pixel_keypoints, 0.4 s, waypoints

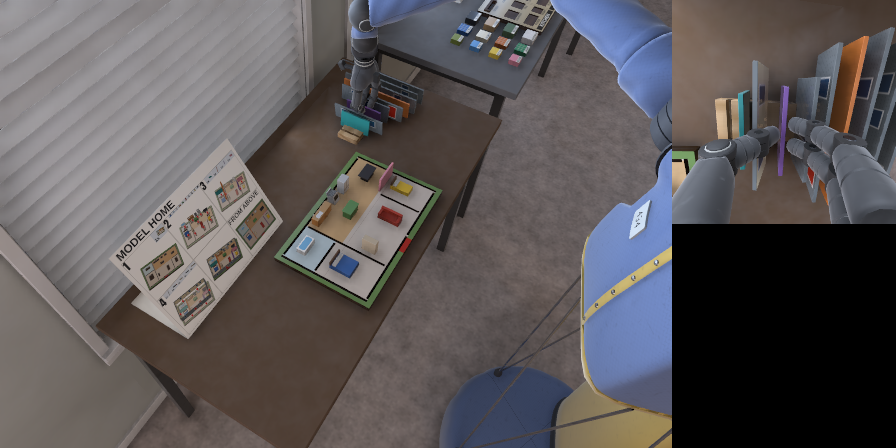R 90 -382 1738, 4 51 86, 51 -75 42, 9, tips 0 -17 177, 15 15 178, -15 15 178. Base. Camera 1285, 1 -57 -82

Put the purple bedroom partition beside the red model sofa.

R527280501526325502528319499t500505500i500495500m500495500 B500500500
